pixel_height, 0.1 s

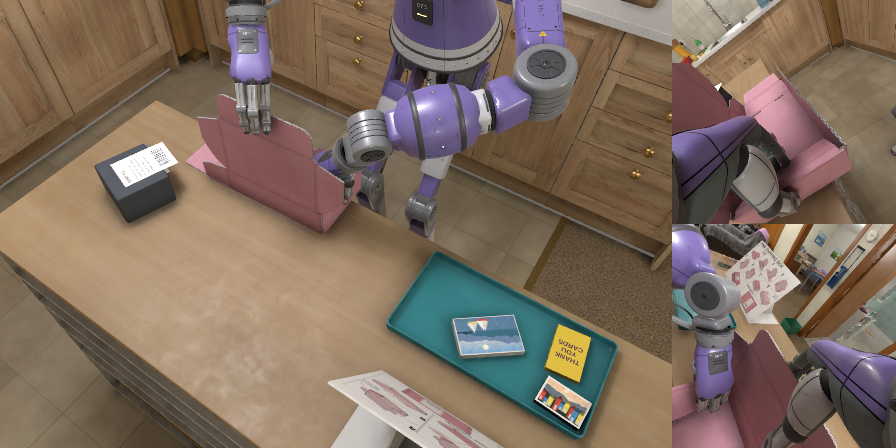R -126 615 744, 0 100 0, 5 0 -100, 96, tips 15 -8 124, 21 102 125, 4 102 125, -12 102 122. L -4 816 716, 11 99 -6, 84 -12 -52, 35, tips 15 -22 124, 21 -71 125, 4 -74 124, -12 -71 122. Base. Camera 864, 0 79 62, 100 0 0

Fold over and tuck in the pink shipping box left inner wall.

R262105249500500500499t500500500i500500500m501501501r500500500 L333196042492500487501t500501501i500499500m500502501r500498500 B500500500
